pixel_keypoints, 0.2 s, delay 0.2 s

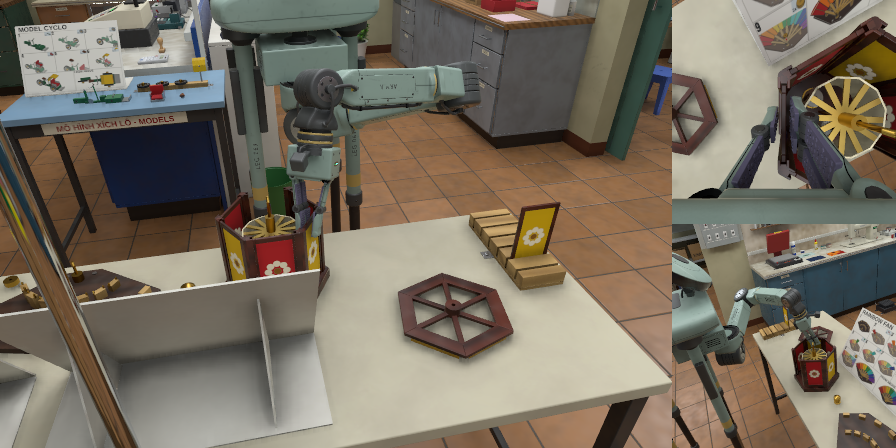R -49 4 885, -7 97 24, -95 -14 28, 14. Base. Camera 644, -3 -84 -54

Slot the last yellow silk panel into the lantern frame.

R482356458484459460467455463 B500500500
